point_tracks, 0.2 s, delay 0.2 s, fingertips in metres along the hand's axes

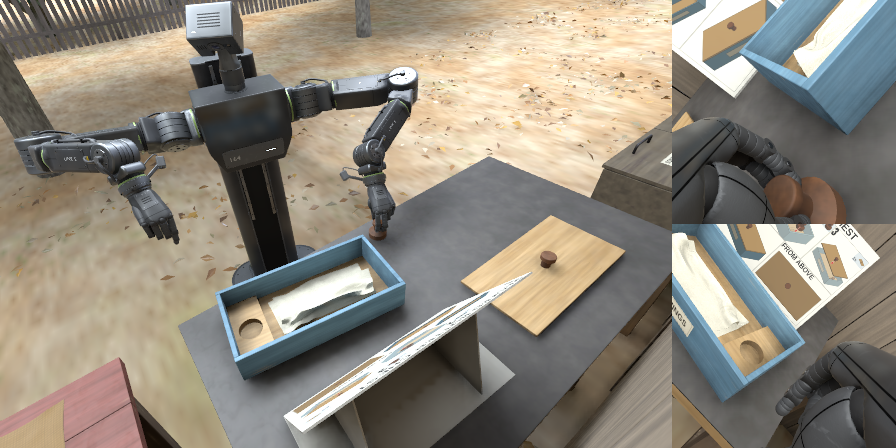R -374 27 814, 7 77 63, 69 42 -59, 17, tips 13 19 105, 13 59 105, 6 36 62, -8 33 55, -18 33 50. L 119 3 1024, 7 77 63, -28 -59 76, 18, tips 13 -25 104, 20 -55 105, 5 -56 105, -8 -34 48, -18 -34 44. Base. Camera 1510, -8 -77 -63
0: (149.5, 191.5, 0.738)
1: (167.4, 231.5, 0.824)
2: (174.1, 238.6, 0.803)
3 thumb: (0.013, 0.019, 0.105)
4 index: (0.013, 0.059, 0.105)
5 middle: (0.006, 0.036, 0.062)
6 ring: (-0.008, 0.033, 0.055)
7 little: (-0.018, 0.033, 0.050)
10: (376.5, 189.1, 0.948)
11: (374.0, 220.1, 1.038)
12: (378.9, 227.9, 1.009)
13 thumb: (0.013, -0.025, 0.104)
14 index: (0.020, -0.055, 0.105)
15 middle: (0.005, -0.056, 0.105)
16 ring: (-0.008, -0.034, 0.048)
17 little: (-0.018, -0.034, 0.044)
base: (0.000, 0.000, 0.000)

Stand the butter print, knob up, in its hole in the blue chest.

0: (149.4, 191.4, 0.738)
1: (167.3, 231.5, 0.825)
2: (174.1, 238.5, 0.803)
3 thumb: (0.013, 0.018, 0.104)
5 middle: (0.006, 0.037, 0.061)
10: (370.8, 162.9, 0.878)
11: (369.7, 200.1, 0.962)
12: (372.8, 204.7, 0.945)
13 thumb: (0.014, -0.042, 0.099)
14 index: (0.019, -0.046, 0.102)
15 middle: (0.005, -0.048, 0.102)
16 ring: (-0.008, -0.035, 0.047)
17 little: (-0.018, -0.035, 0.043)
